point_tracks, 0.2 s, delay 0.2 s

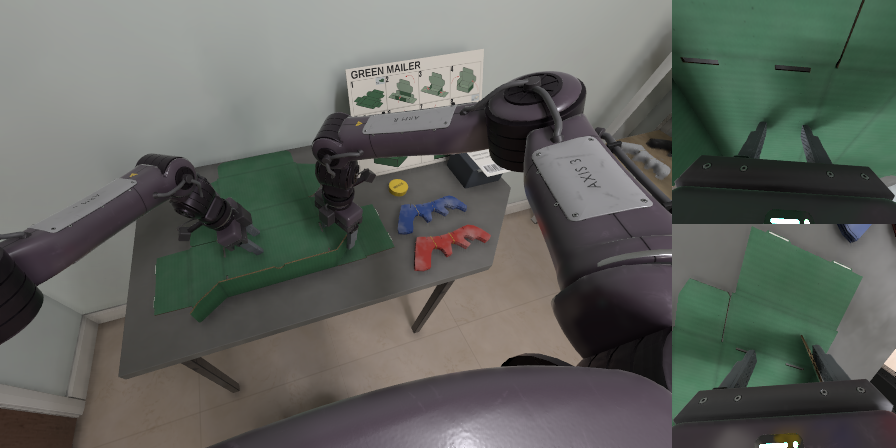R 5 22 751, 0 61 79, 69 57 -45, 80. L -203 43 759, 38 46 80, -30 -76 57, 49. Base. Head -17 53. Camera 648, 0 -60 -80
0: (337.1, 199.5, 0.657)
1: (323.5, 220.5, 0.774)
2: (351.0, 244.0, 0.729)
10: (222.6, 217.6, 0.662)
11: (252.9, 229.4, 0.779)
12: (256.9, 251.1, 0.739)
base: (0.000, 0.000, 0.000)
head: (-0.301, 0.920)

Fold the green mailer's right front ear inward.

0: (300.3, 209.2, 0.644)
1: (284.7, 239.0, 0.742)
2: (324.9, 241.9, 0.737)
10: (224.7, 222.1, 0.671)
11: (254.2, 233.4, 0.788)
12: (258.1, 255.3, 0.748)
